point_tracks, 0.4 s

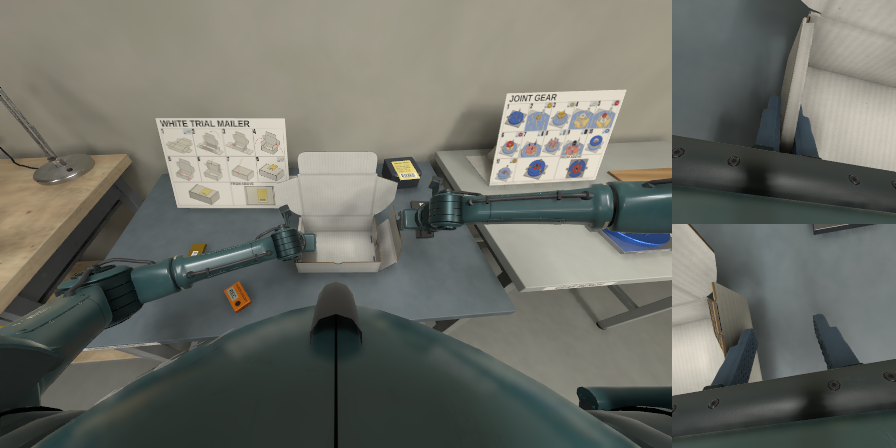R 213 2 641, -1 13 99, 100 -1 1, 60. L -110 56 697, -1 6 100, 100 -1 1, 9. Base. Head 0 50. Camera 600, 0 -64 -76
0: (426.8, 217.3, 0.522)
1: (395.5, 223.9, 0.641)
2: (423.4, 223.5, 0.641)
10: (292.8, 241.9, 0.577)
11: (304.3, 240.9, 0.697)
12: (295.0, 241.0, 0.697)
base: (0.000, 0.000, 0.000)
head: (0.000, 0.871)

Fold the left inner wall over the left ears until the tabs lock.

0: (396.0, 218.0, 0.524)
1: (366.3, 223.6, 0.638)
2: (395.2, 225.2, 0.646)
10: (292.7, 243.2, 0.581)
11: (303.5, 241.1, 0.701)
12: (295.1, 241.2, 0.700)
